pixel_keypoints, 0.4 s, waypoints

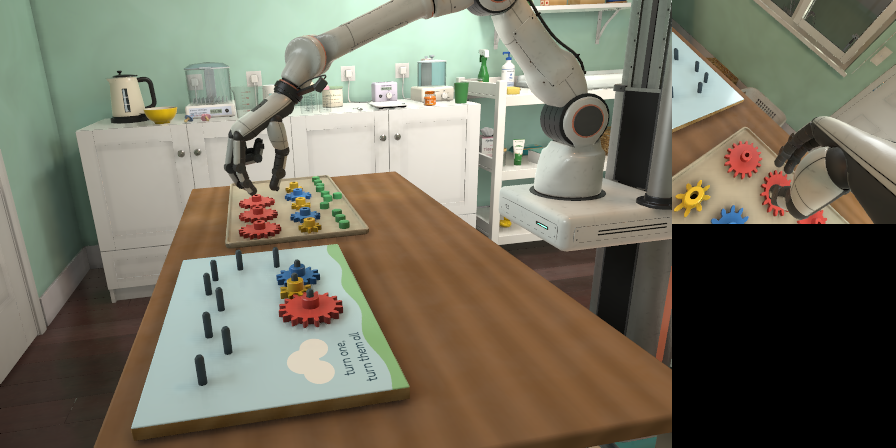R -161 -88 1106, 6 95 31, -94 16 -31, 29, tips 21 41 177, 33 92 178, 9 92 178, -14 57 94, -30 56 85. Base. Camera 348, -5 -95 -31

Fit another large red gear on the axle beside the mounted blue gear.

R413354610427427605410430610t500500500i500500499m500500500r500500499l501500499 B500500500
